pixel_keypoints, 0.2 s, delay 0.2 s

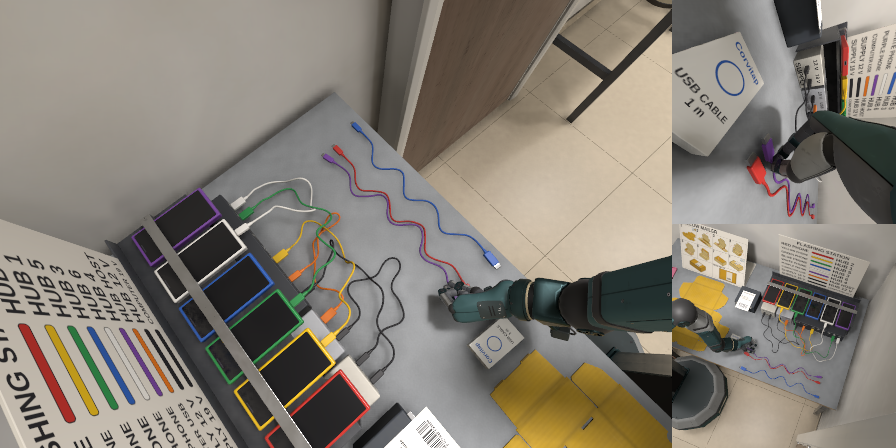R 223 124 689, -18 -24 95, -92 39 -8, 0, tips 14 40 124, 18 50 125, 7 44 66. Base. Camera 719, -5 -31 -95

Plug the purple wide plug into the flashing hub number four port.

R646645481613595484604601484t501508498i500494498m500501497 B500500500
